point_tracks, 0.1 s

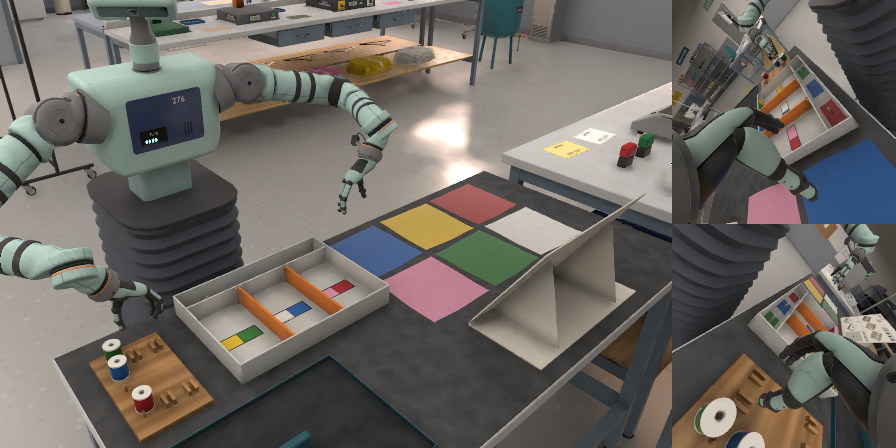R -410 196 1177, 0 86 50, 77 -32 55, 54, tips 13 6 104, 18 73 106, 4 72 105. L 44 -58 1466, 0 87 49, 60 -40 70, 81, tips 13 10 103, 18 -89 104, 3 -89 105. Base. Camera 856, 0 -87 -50
0: (126.3, 270.1, 1.117)
1: (119.6, 325.3, 1.157)
2: (154.1, 310.4, 1.198)
3: (0.013, 0.006, 0.104)
4: (0.018, 0.073, 0.106)
5: (0.004, 0.072, 0.105)
10: (352.6, 157.6, 1.407)
11: (363.0, 193.7, 1.501)
12: (340.5, 208.1, 1.431)
13: (0.013, 0.010, 0.103)
14: (0.018, -0.089, 0.104)
15: (0.003, -0.089, 0.105)
base: (0.000, 0.000, 0.000)

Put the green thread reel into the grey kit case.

0: (109.6, 273.7, 1.108)
1: (103.2, 329.3, 1.147)
2: (138.6, 314.0, 1.189)
3: (0.013, 0.005, 0.104)
5: (0.004, 0.073, 0.105)
10: (352.6, 157.7, 1.407)
11: (363.1, 193.7, 1.501)
12: (340.5, 208.1, 1.431)
